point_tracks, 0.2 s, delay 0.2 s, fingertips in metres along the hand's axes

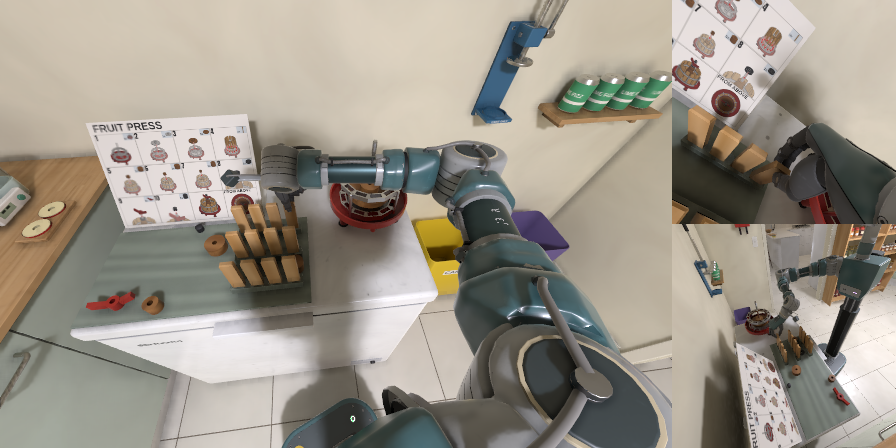R -125 -54 672, 1 63 77, -12 -77 63, 7, tips 15 34 124, 23 56 125, 7 56 125, -10 40 62, -21 38 55. Base. Camera 614, 0 -63 -77
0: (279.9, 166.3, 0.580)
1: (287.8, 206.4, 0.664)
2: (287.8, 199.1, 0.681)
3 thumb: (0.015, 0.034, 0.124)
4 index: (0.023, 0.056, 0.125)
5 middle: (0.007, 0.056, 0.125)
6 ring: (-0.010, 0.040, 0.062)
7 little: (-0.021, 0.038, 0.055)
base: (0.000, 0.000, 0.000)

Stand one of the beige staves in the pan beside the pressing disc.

0: (275.9, 148.5, 0.542)
1: (284.8, 192.5, 0.629)
2: (284.9, 187.0, 0.641)
3 thumb: (0.017, 0.051, 0.118)
4 index: (0.022, 0.049, 0.123)
5 middle: (0.006, 0.047, 0.121)
7 little: (-0.020, 0.038, 0.055)
